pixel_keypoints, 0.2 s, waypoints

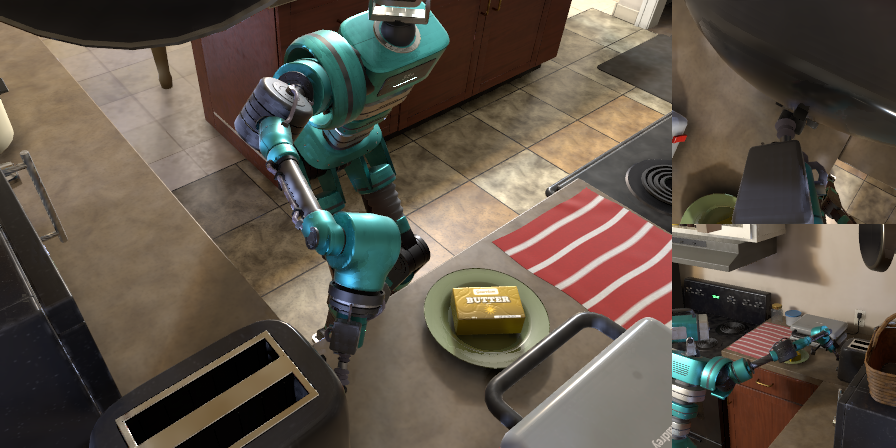R 4 201 749, -18 98 13, -97 -20 16, 40. Camera 754, 0 -72 -70

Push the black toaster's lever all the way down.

R520603505525747505479730505
